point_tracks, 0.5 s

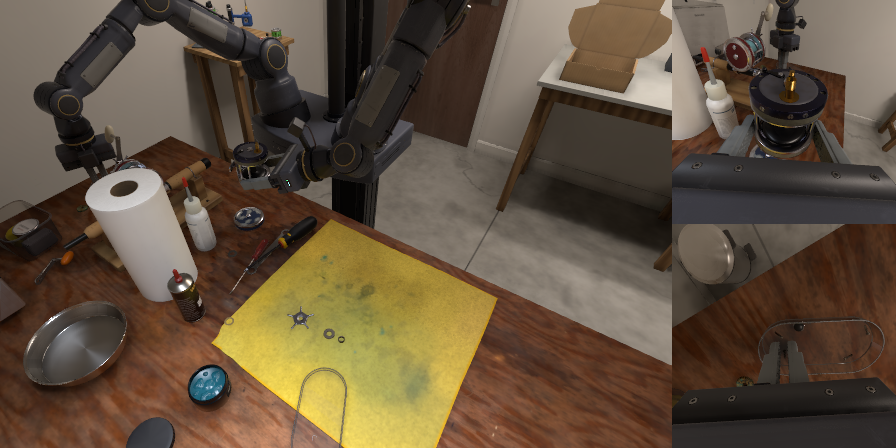R -592 -102 949, 0 72 69, 84 -37 39, 9. L -171 -107 794, -90 7 42, 27 -66 70, 69. Base. Camera 594, 0 -73 -69
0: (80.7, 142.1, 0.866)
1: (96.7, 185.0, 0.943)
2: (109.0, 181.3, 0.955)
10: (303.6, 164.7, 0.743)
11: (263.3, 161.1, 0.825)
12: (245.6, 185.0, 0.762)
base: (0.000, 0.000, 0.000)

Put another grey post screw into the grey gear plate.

0: (81.3, 143.3, 0.869)
1: (97.1, 186.1, 0.946)
2: (109.6, 182.3, 0.957)
10: (303.8, 164.6, 0.742)
11: (262.5, 162.1, 0.821)
12: (246.7, 183.3, 0.765)
